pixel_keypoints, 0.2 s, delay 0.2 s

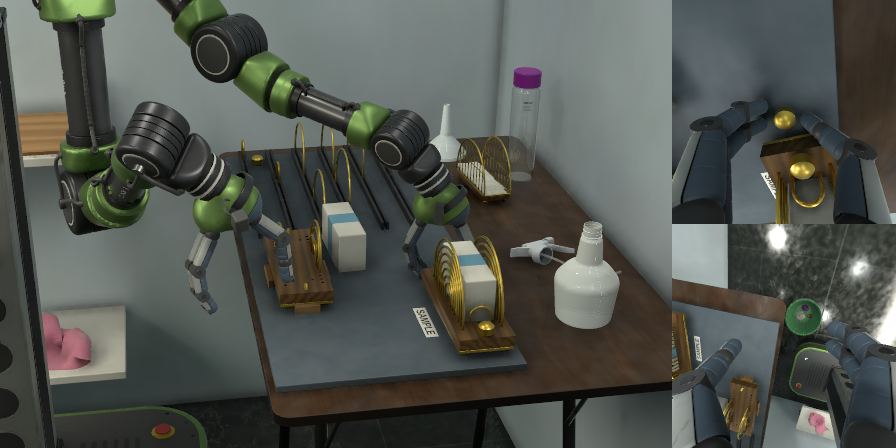R -118 82 1471, 20 92 34, -90 31 -32, 95, tips 0 -57 145, 12 55 146, -12 55 147. L 170 74 1864, -1 91 42, 98 8 -16, 36, tips 0 27 145, 12 -26 147, -12 -26 147. Base. Camera 888, 1 -90 -43

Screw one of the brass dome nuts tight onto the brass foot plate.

R390465500449571500372611501t500500500i500501500m500500500 L603466500612565501588563499t500493500i500507500m500507500 B500500500
